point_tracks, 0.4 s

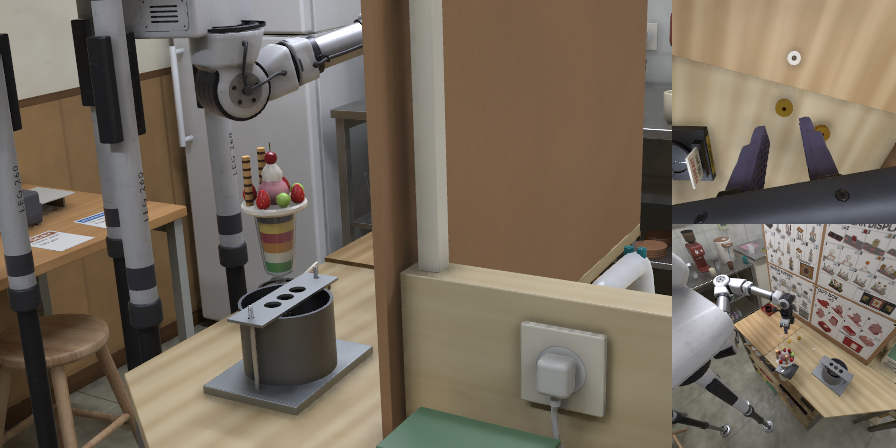R 125 -24 1515, 5 96 29, 99 -3 -10, 30. Base. Camera 551, -6 -95 -29
0: (412.8, 132.2, 1.480)
1: (399.0, 208.3, 1.517)
2: (431.4, 207.4, 1.512)
base: (0.000, 0.000, 0.000)

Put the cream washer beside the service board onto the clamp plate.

0: (430.6, 153.4, 1.540)
1: (416.9, 226.4, 1.576)
2: (448.0, 225.0, 1.574)
